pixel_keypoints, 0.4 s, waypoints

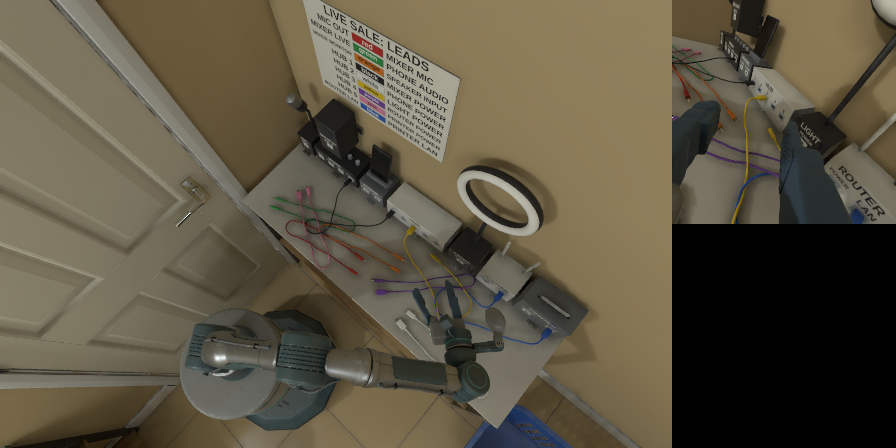R 293 169 1049, -1 -76 65, 97 -17 -19, 70. Base. Camera 2046, -14 -37 -92

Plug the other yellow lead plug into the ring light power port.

R615640506597581503620577506 B500500500
